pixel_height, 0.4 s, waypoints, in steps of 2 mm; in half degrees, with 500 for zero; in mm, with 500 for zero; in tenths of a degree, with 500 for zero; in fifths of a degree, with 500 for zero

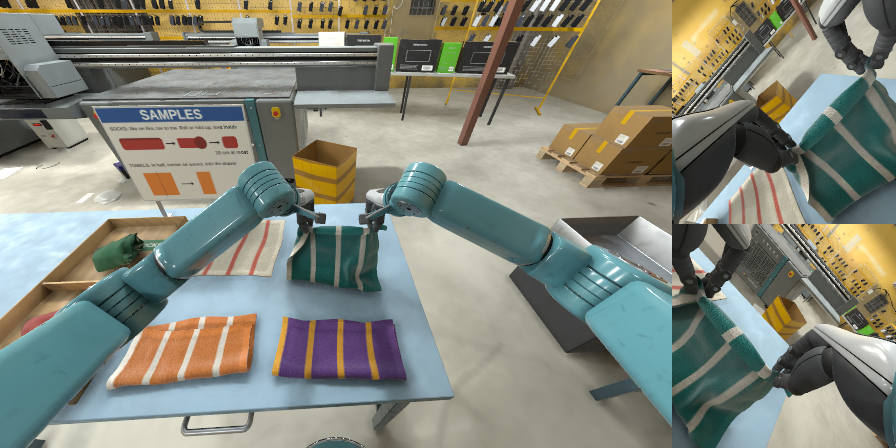R 94 383 420, -2 99 10, -18 -10 98, 0, tips 10 37 124, 21 51 125, 3 53 128. L -74 382 420, 2 99 10, -17 10 -98, 1, tips 15 -34 125, 22 -50 126, 5 -50 126. Base. Head 0 42. Camera 1383, 0 67 74, 100 0 0

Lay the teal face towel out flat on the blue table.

R364232437491501499500t509537481i498480489m502483491 L312231438491500501499t506461481i496526486m501514492 B500500500 E501499
